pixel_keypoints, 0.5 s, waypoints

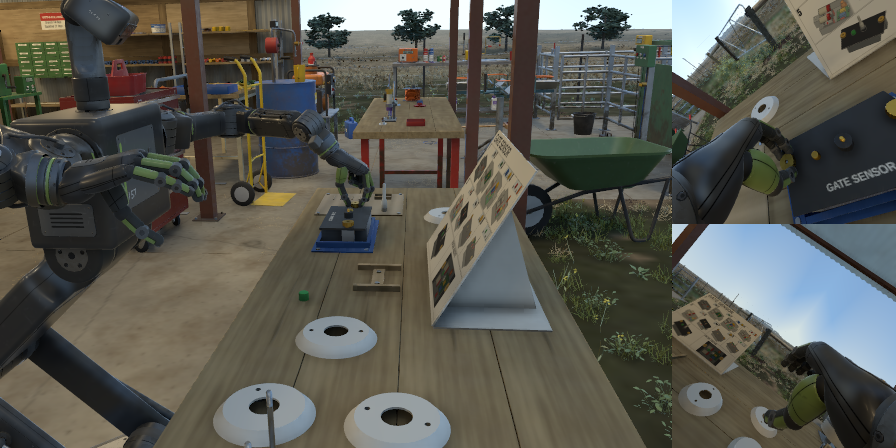R -210 -13 805, 71 64 30, 69 -72 -11, 70, tips 15 5 125, 21 89 126, 4 89 125, -12 90 122, -27 91 108. L 48 -57 1563, 6 96 28, -100 6 3, 16, tips 17 -31 124, 25 -62 125, 5 -63 125, -11 -43 56, -22 -42 51. Base. Camera 460, -3 -96 -29

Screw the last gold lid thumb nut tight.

R265392500319518500361449501t500500500i500500500m500500500r500500500l500500500 L515395501514464503522465498t499472488i496514495m500513494r500500500l501501501 B500500500
